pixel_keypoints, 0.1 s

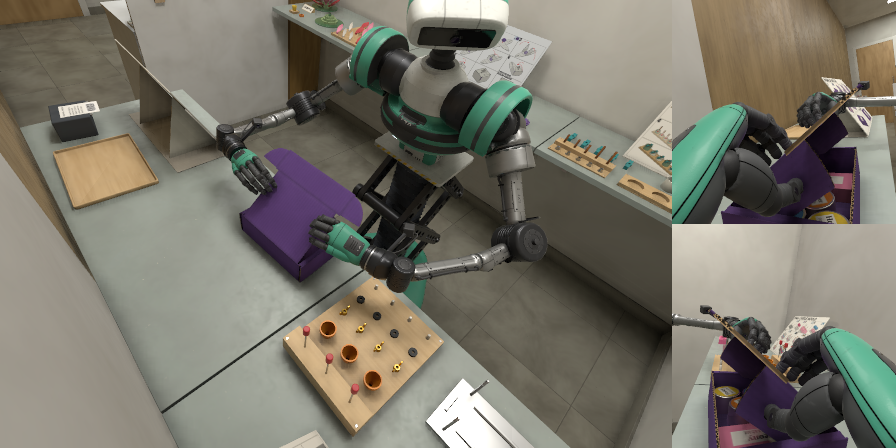R -176 -105 933, 62 77 15, 16 6 -98, 35, tips 15 22 124, 22 72 126, 4 72 125, -12 73 121, -28 74 110. L -27 12 847, -55 -15 82, 64 55 53, 32, tips 15 -24 124, 21 -71 125, 4 -69 125, -12 -66 122, -28 -68 110. Base. Camera 1574, 11 -68 -73

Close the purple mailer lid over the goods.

R404387482433439495435439505t500501500i499498499m500500500r500500500l500500500 L512515486495514492482498503t500498500i500503500m500500500r500500500l500500500 B500500500
